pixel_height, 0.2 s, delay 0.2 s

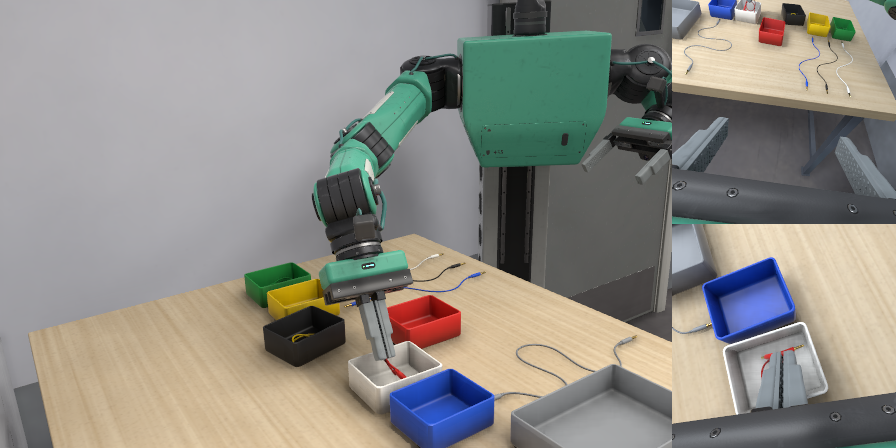R 37 405 718, 18 83 -53, -94 0 -33, 1. L 502 296 1145, -75 54 -38, -46 0 89, 110. Camera 467, -2 31 95, 100 6 0

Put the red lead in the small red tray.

R378291143507527499499 L614169171500500500500
